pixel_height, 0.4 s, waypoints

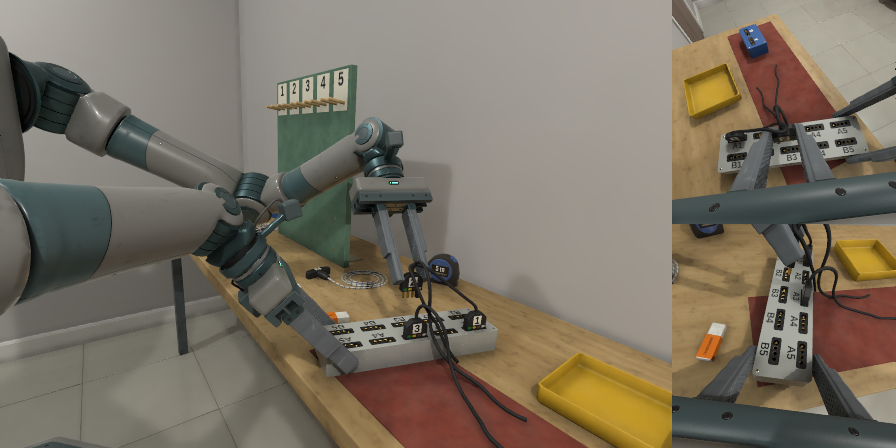R 11 293 463, 64 75 18, 28 -1 -96, 80. L 121 201 510, 18 76 -63, -96 0 -28, 34. Camera 321, 1 24 97, 100 -3 0

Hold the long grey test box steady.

R336342028500500500485 L409273121500500500466
